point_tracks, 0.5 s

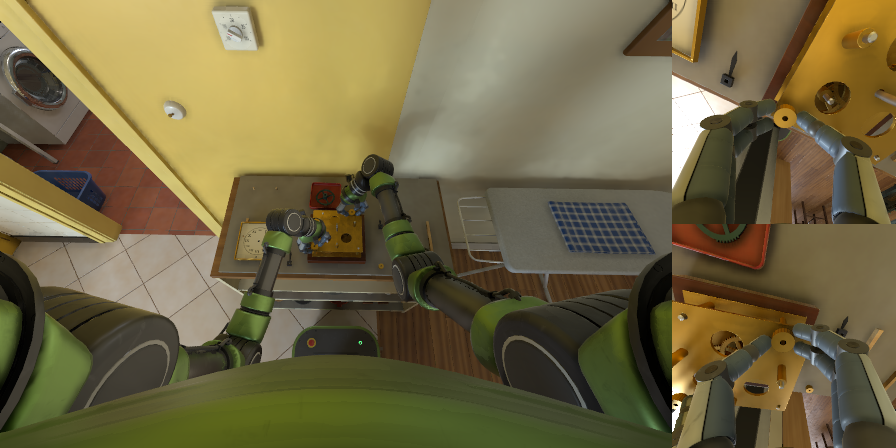R 61 -46 961, 2 45 89, 96 -27 12, 23, tips 0 -23 145, 12 18 146, -12 18 146. L -77 76 898, -2 47 88, 92 -33 19, 23, tips 0 22 145, 12 -17 146, -12 -19 146. Base. Head 0 63. Camera 953, 0 -45 -89
0: (352.7, 193.1, 0.854)
1: (345.7, 212.3, 0.959)
2: (356.7, 209.2, 0.964)
3: (0.000, -0.023, 0.145)
4: (0.012, 0.018, 0.146)
5: (-0.012, 0.018, 0.146)
10: (310.8, 229.4, 0.792)
11: (318.9, 242.6, 0.902)
12: (307.3, 246.8, 0.894)
13: (0.000, 0.022, 0.145)
14: (0.012, -0.017, 0.146)
15: (-0.012, -0.019, 0.146)
base: (0.000, 0.000, 0.000)
head: (0.001, 1.099)

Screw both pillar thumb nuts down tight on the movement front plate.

0: (352.6, 192.7, 0.852)
1: (348.3, 212.3, 0.956)
2: (353.0, 208.9, 0.963)
3: (0.000, -0.014, 0.143)
4: (0.012, 0.011, 0.145)
5: (-0.012, 0.011, 0.145)
10: (310.4, 229.5, 0.790)
11: (315.7, 242.0, 0.901)
12: (310.8, 246.4, 0.894)
13: (0.000, 0.013, 0.142)
14: (0.012, -0.011, 0.144)
15: (-0.012, -0.011, 0.145)
